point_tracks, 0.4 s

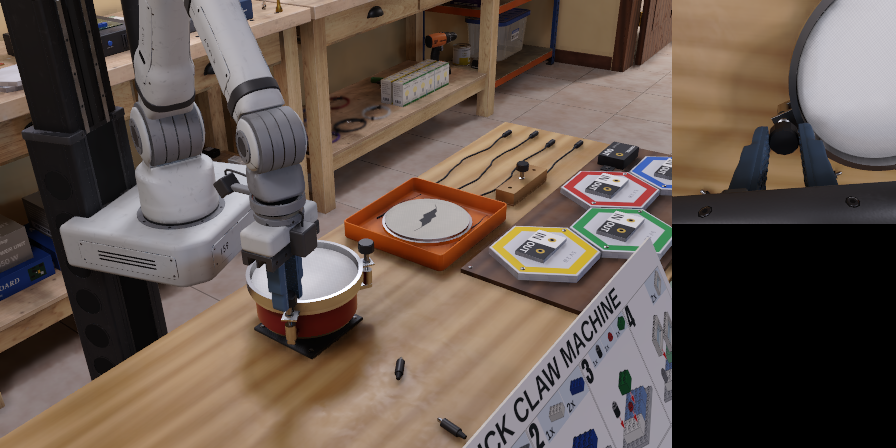R -65 95 977, 5 88 48, 50 -44 75, 24. Base. Camera 673, -5 -88 -48
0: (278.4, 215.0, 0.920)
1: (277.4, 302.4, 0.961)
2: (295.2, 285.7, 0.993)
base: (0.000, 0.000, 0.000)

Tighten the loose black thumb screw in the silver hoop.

0: (278.5, 215.1, 0.920)
1: (269.2, 303.1, 0.961)
2: (303.3, 285.1, 0.994)
